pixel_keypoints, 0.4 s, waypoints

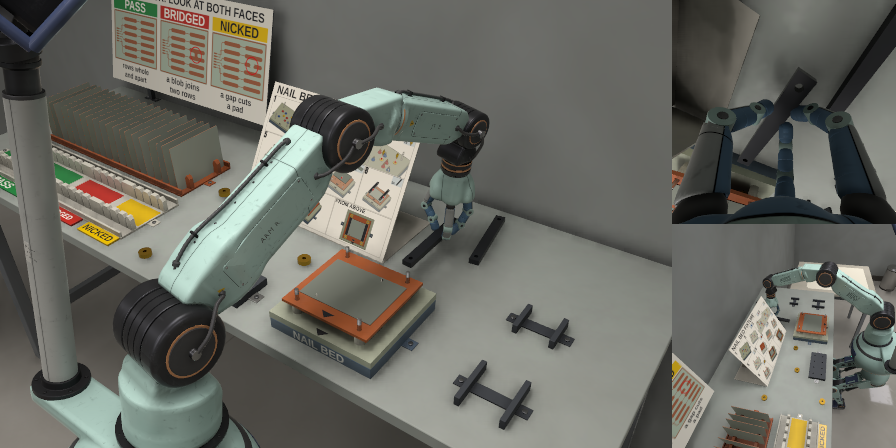R 232 11 1388, -4 79 61, 78 40 -48, 21, tips 0 -22 147, 11 11 145, -13 11 144. Base. Camera 853, -4 -83 -56

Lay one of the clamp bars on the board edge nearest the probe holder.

R615427492602495490612502495t500512496i495489495m504494497 B500500500
